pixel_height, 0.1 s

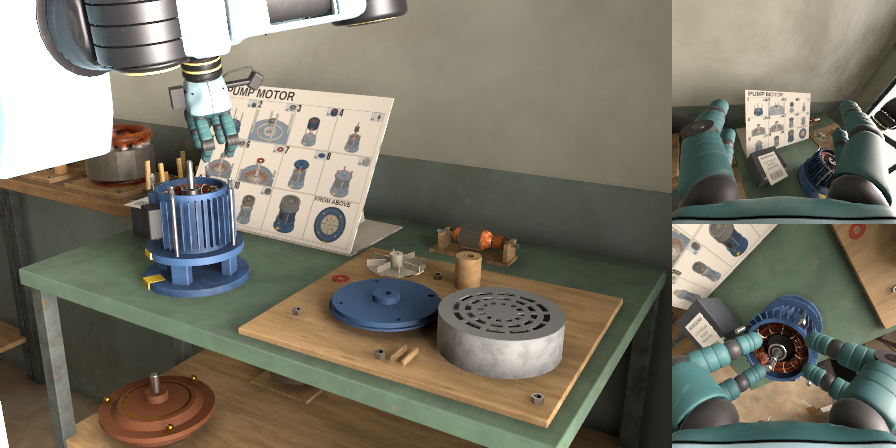R -195 262 1127, 4 97 23, 37 20 -91, 37, tips 19 -27 111, 19 26 111, -19 26 111, -19 -27 111. L -515 68 1336, 93 7 35, 35 -31 -88, 112, tips 19 66 131, 19 -66 131, -19 -66 131, -19 66 131. Base. Camera 472, 0 32 95, 100 1 0

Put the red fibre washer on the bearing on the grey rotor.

R243164197514515502501t500499500i500500500m500500500r500500500 L046023404500500500500 B500500500
